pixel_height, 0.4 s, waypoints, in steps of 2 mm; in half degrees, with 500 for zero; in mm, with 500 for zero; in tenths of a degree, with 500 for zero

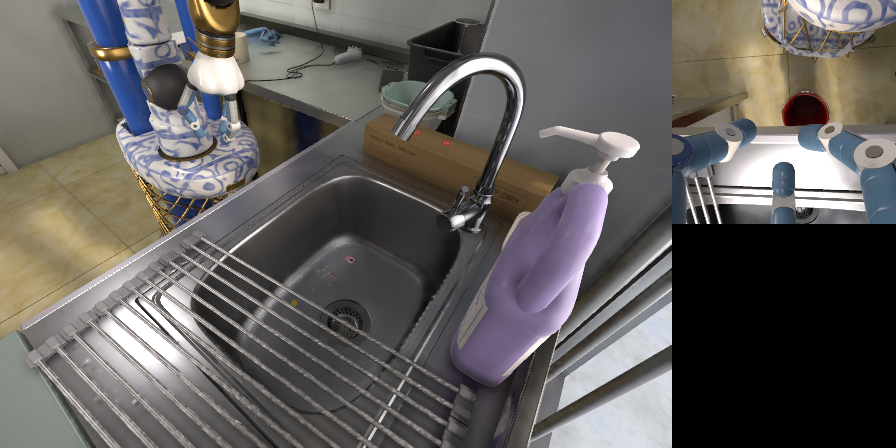R -226 307 569, -22 98 1, 93 20 31, 32, tips 0 -31 147, 18 10 147, -18 10 147. Base. Camera 1234, 1 70 71, 100 -2 0

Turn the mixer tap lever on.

R234134461478524506476t500516499i492495498m508495498
